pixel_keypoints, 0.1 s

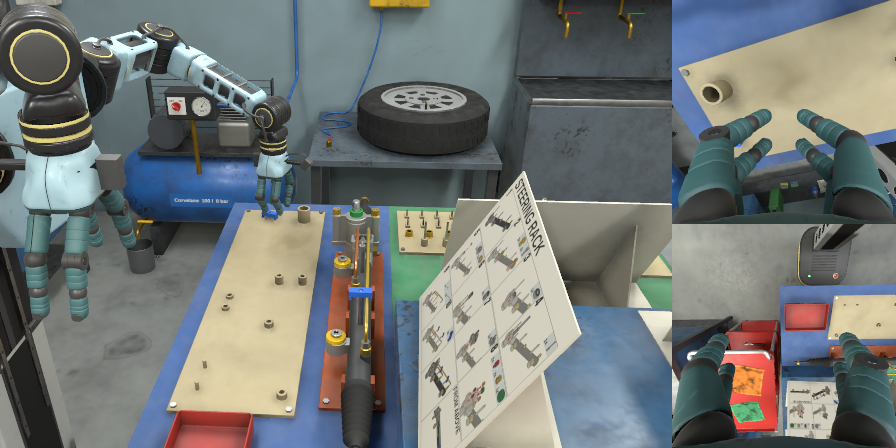R -252 45 647, 0 88 48, 6 -48 88, 112, tips 19 -66 131, 19 66 131, -19 66 131, -19 -66 131. L -140 -46 1491, 0 88 47, -32 45 -83, 26, tips 19 21 131, 19 -21 131, -19 -21 131, -19 21 131. Base. Camera 757, 0 -88 -47

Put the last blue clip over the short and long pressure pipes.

R229401500224620500276516500 L429395547427469544437456546t500500499i500500500m500500500r500500500
